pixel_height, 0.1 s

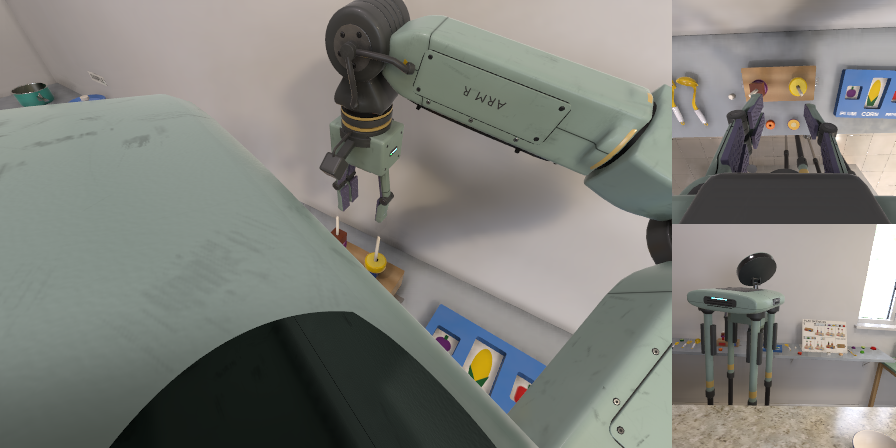R 47 324 376, 6 99 9, 80 1 -61, 52. Base. Camera 551, 0 70 71, 100 0 0

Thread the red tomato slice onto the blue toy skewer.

R390222221499508501500 B500500500
